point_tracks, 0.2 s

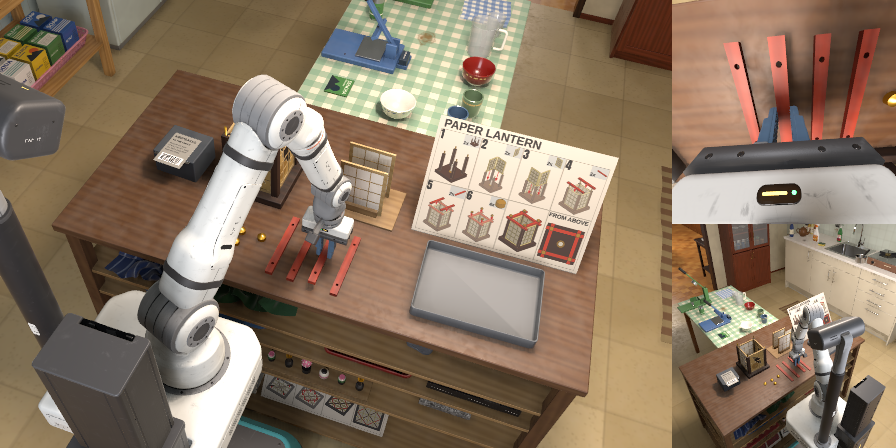R -26 65 1578, -7 64 76, -94 -30 16, 17. Base. Camera 1282, 6 -64 -76
0: (327.3, 217.5, 1.487)
1: (331.4, 252.2, 1.575)
2: (317.1, 247.6, 1.581)
base: (0.000, 0.000, 0.000)

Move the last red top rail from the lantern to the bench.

0: (326.6, 222.4, 1.500)
1: (327.5, 255.4, 1.590)
2: (319.8, 252.9, 1.594)
